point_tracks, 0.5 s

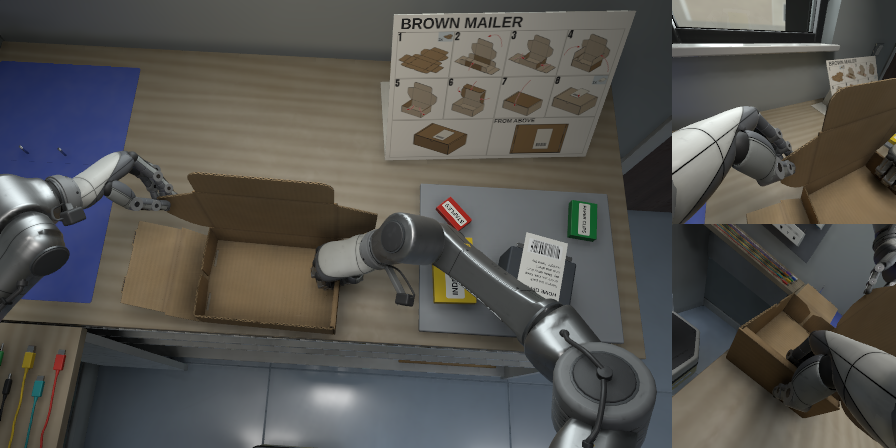R 3 106 1006, -1 33 94, -100 0 -1, 3, tips 17 41 134, 26 60 135, 7 59 135, -11 58 131. L -283 -43 885, 56 38 74, -20 93 -32, 0, tips 17 -41 134, 26 -57 136, 7 -56 135, -12 -55 132. Base. Camera 1882, 0 -33 -94
0: (337.2, 262.6, 0.893)
1: (342.6, 279.6, 1.006)
2: (330.3, 279.5, 1.006)
3: (0.017, 0.041, 0.134)
4: (0.026, 0.060, 0.135)
5: (0.007, 0.059, 0.135)
6: (-0.011, 0.058, 0.131)
10: (98.4, 163.8, 0.796)
11: (161.2, 202.7, 0.882)
12: (164.9, 191.6, 0.888)
13: (0.017, -0.041, 0.134)
14: (0.026, -0.057, 0.136)
15: (0.007, -0.056, 0.135)
16: (-0.012, -0.055, 0.132)
base: (0.000, 0.000, 0.000)

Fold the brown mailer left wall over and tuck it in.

0: (337.1, 262.4, 0.893)
1: (341.7, 279.4, 1.006)
2: (331.0, 279.3, 1.006)
3: (0.021, 0.081, 0.111)
4: (0.020, 0.037, 0.123)
5: (0.006, 0.048, 0.129)
6: (-0.011, 0.051, 0.128)
10: (107.2, 144.1, 0.807)
11: (161.3, 194.4, 0.887)
12: (168.1, 184.5, 0.893)
13: (0.023, -0.084, 0.111)
14: (0.019, -0.031, 0.122)
15: (0.006, -0.047, 0.128)
16: (-0.011, -0.052, 0.132)
